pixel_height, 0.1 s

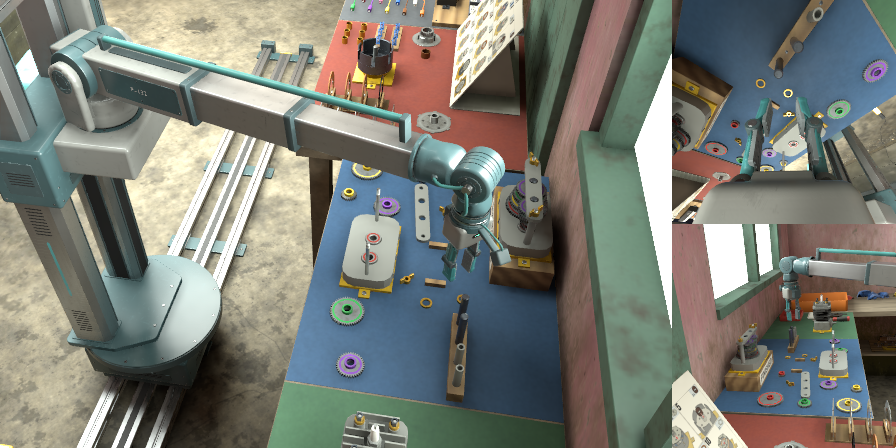R 226 959 825, 0 100 0, -87 0 -50, 31. Camera 1134, 0 72 70, 100 0 0

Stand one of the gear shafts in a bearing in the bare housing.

R467280156500500500500
